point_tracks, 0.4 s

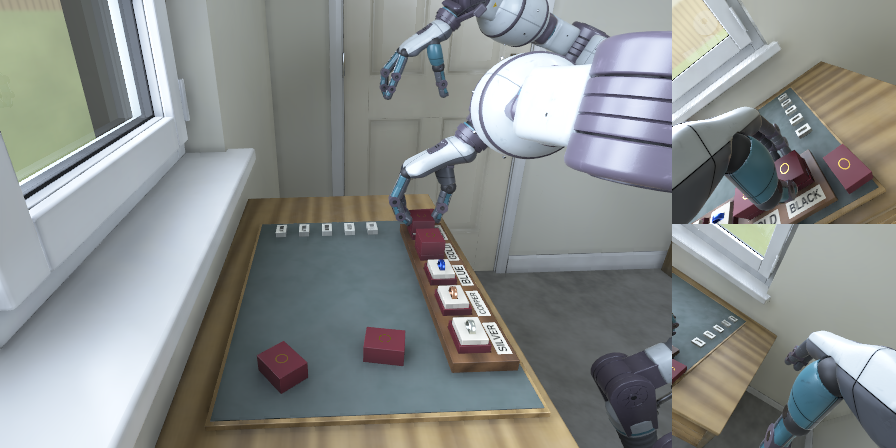R 202 -336 1107, 1 90 44, -100 3 -4, 119, tips 21 -14 152, 30 130 154, 6 130 155. L 175 -20 891, -1 90 43, 100 0 2, 38, tips 21 -29 153, 34 -87 155, 10 -87 154. Base. Camera 452, -1 -90 -44
0: (418.0, 39.4, 1.054)
1: (441.8, 90.0, 1.109)
2: (387.5, 91.3, 1.104)
3: (0.021, -0.014, 0.152)
4: (0.030, 0.130, 0.154)
5: (0.006, 0.130, 0.155)
10: (426.5, 156.4, 0.839)
11: (434.7, 213.2, 0.892)
12: (406.6, 213.2, 0.891)
13: (0.021, -0.029, 0.153)
14: (0.034, -0.087, 0.155)
15: (0.010, -0.087, 0.154)
base: (0.000, 0.000, 0.000)

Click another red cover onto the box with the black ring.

0: (418.0, 39.4, 1.055)
1: (441.8, 89.9, 1.110)
2: (387.5, 91.2, 1.105)
10: (425.0, 158.9, 0.839)
11: (430.5, 214.9, 0.894)
12: (409.7, 215.2, 0.893)
13: (0.024, -0.061, 0.143)
14: (0.032, -0.070, 0.150)
15: (0.008, -0.072, 0.149)
